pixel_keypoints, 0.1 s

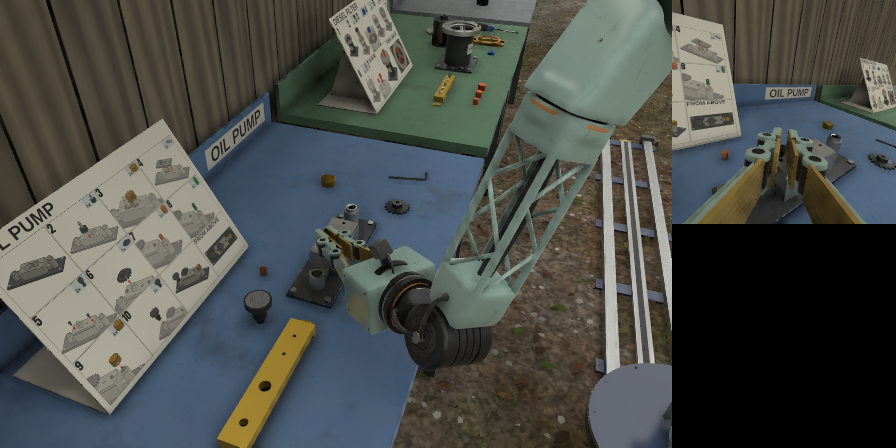R -13 29 973, -47 -34 81, 88 -29 38, 8. Camera 700, -1 -80 -60

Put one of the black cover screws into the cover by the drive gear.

R526563499488524501498519498
